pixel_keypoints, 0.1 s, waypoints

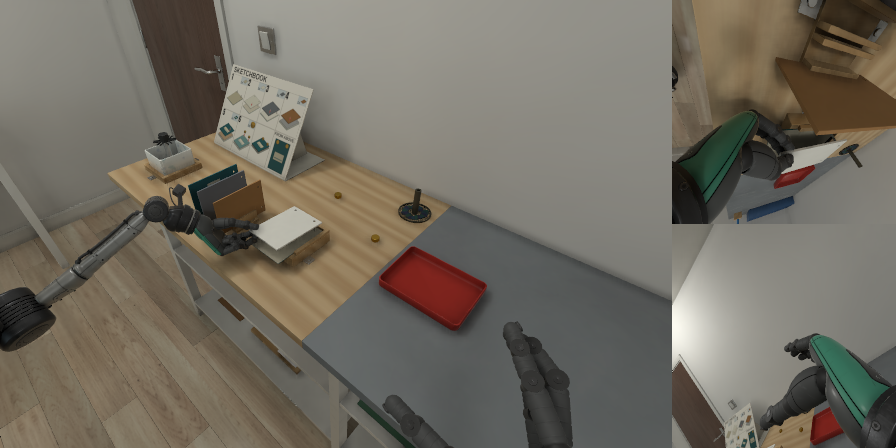R 102 126 300, -39 -66 64, 85 -52 -3, 96, tips 15 -12 123, 21 106 124, 4 106 125, -13 107 122, -28 104 102. L -202 15 882, 98 -13 12, -3 -80 -60, 0, tips 15 -39 124, 24 -53 125, 6 -54 125, -10 -42 56, -22 -42 51. Base. Camera 638, -1 -78 -63

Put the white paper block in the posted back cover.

R734913499 L368517500418504503419514503t502482493i498509496m500507496r500500500l501501501 B500500500
